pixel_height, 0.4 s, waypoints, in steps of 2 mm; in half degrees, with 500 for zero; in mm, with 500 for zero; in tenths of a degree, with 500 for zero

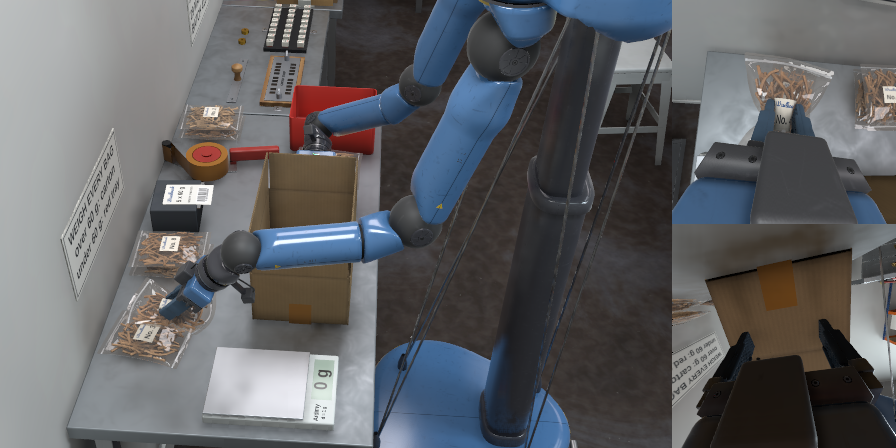R -29 1217 1550, -5 24 -97, 100 0 -5, 94. L -294 1167 1134, -66 75 11, 17 0 99, 27. Base. Camera 2112, 1 64 77, 100 -2 0

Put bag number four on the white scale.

R312195448500500500500 L243336475500492501499 B500500500
